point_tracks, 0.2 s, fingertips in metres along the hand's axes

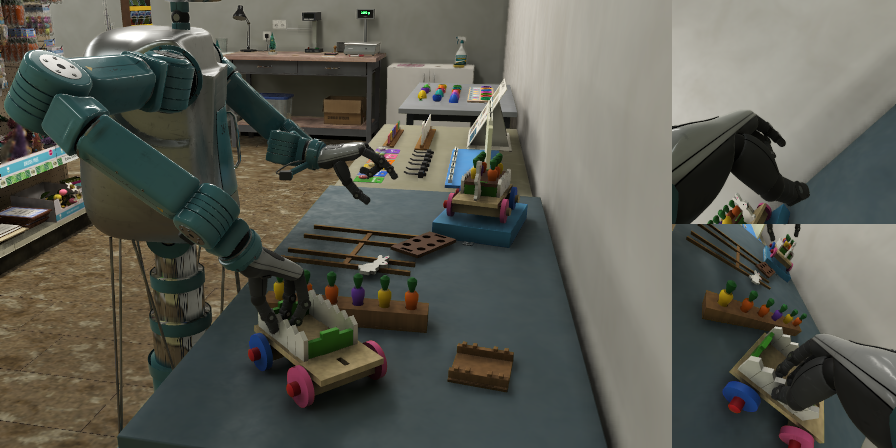R -86 151 1019, 3 95 31, 84 -19 50, 2, tips 12 36 124, 23 53 125, 2 54 125. L 87 -78 1365, 68 73 4, -67 61 42, 43, tips 15 -7 124, 15 -86 126, 6 -43 74. Base. Camera 1403, 0 -95 -32
0: (273.6, 247.8, 0.982)
1: (272.0, 323.3, 1.013)
2: (285.0, 319.4, 1.024)
3 thumb: (0.012, 0.036, 0.124)
4 index: (0.023, 0.053, 0.125)
5 middle: (0.002, 0.054, 0.125)
10: (337.5, 141.9, 1.361)
11: (366.8, 194.5, 1.378)
12: (388.2, 175.2, 1.352)
13 thumb: (0.015, -0.007, 0.124)
14 index: (0.015, -0.086, 0.126)
15 middle: (0.006, -0.043, 0.074)
base: (0.000, 0.000, 0.000)

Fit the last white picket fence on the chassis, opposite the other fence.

0: (273.6, 247.6, 0.982)
1: (271.7, 323.3, 1.013)
2: (285.6, 319.1, 1.025)
3 thumb: (0.012, 0.035, 0.124)
4 index: (0.023, 0.054, 0.125)
5 middle: (0.001, 0.055, 0.125)
10: (337.7, 142.1, 1.360)
11: (367.0, 194.6, 1.378)
12: (388.2, 175.7, 1.352)
13 thumb: (0.015, -0.008, 0.124)
